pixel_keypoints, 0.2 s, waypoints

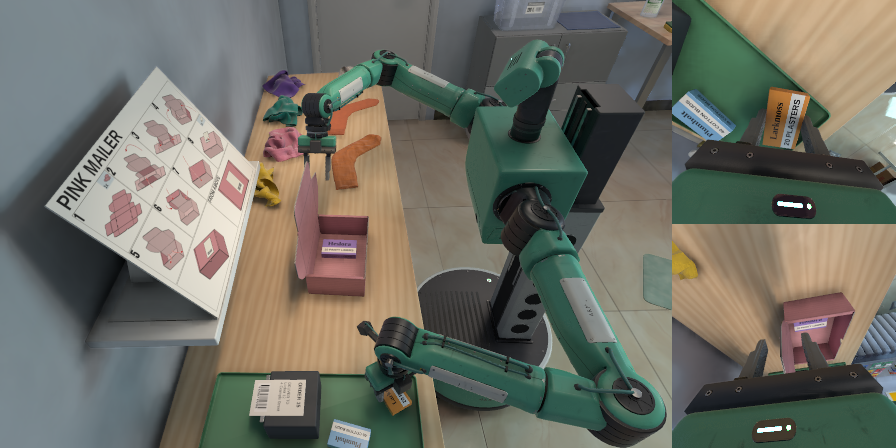R -57 -149 1226, -1 94 33, 99 4 -9, 50. L 123 372 891, 4 72 69, 88 -35 31, 50. Base. Camera 1734, -5 -72 -70

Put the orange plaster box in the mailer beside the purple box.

R480368500 L550673521558703518535724518
